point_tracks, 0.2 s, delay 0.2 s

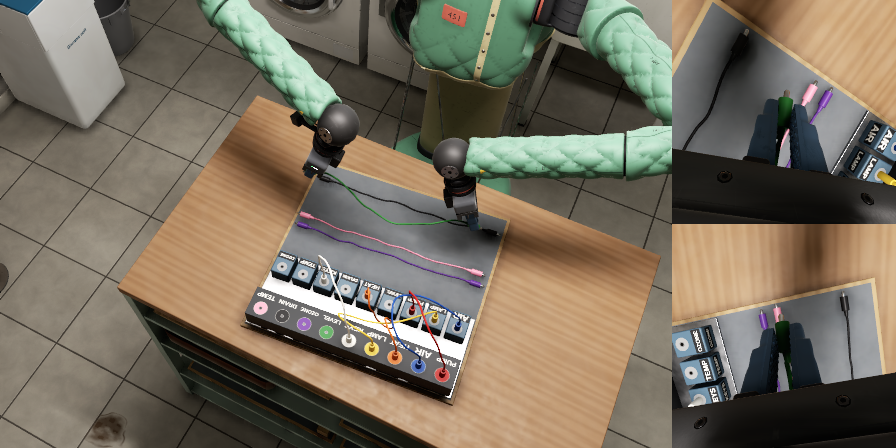R -57 -127 1627, -30 37 88, 36 -81 46, 12. L 321 -4 1630, 34 65 68, -6 73 -68, 12. Base. Camera 1541, -1 -50 -86
0: (325.3, 144.2, 1.522)
1: (308.0, 173.9, 1.620)
2: (313.2, 163.2, 1.635)
10: (461.2, 186.1, 1.549)
11: (473.0, 226.5, 1.619)
12: (472.0, 216.4, 1.641)
base: (0.000, 0.000, 0.000)

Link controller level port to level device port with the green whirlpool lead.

0: (302.0, 156.9, 1.460)
1: (299.2, 190.6, 1.560)
2: (302.7, 183.6, 1.570)
10: (457.9, 189.0, 1.516)
11: (459.1, 230.2, 1.594)
12: (456.7, 224.1, 1.608)
